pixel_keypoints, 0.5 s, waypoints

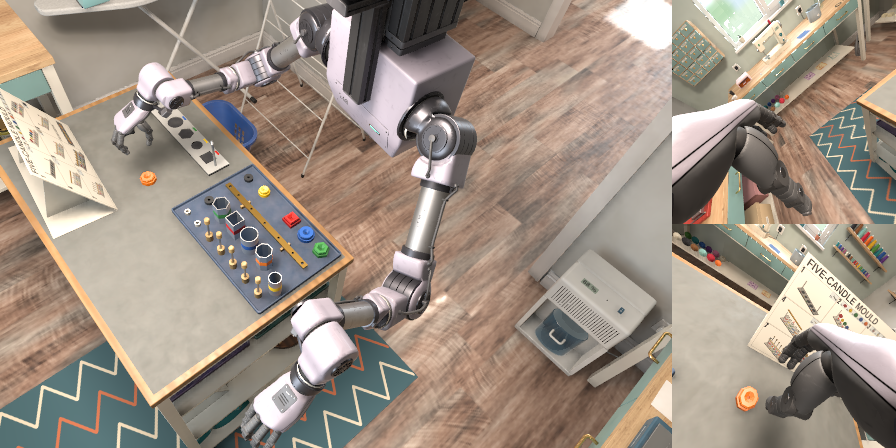R -587 -231 1477, -9 57 82, -86 37 -35, 51, tips 15 14 124, 23 80 125, 5 80 125, -11 40 66, -27 37 59. L -119 359 960, -9 57 82, 80 -44 40, 96, tips 15 12 123, 26 -105 124, 5 -106 125, -16 -106 122, -40 -102 103. Base. Camera 1292, 9 -57 -82

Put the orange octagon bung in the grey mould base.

R303387578322420573301432574t500500500i500499500m500499500r500499500l500500500 L437750500 B500500500
